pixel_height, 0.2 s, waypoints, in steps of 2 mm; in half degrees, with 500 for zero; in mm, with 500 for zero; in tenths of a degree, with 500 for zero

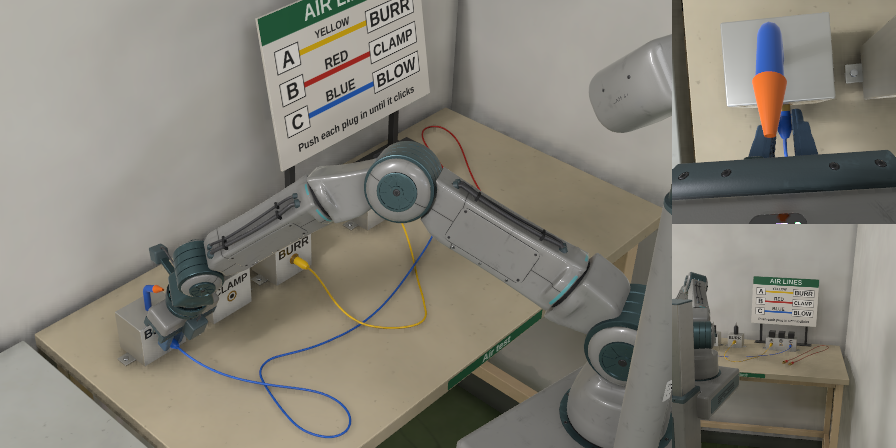R -279 1250 1394, -30 90 30, 70 0 71, 16. Base. Camera 2147, 0 59 81, 100 0 0

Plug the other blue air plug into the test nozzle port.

R170337449500500500515 B500500500
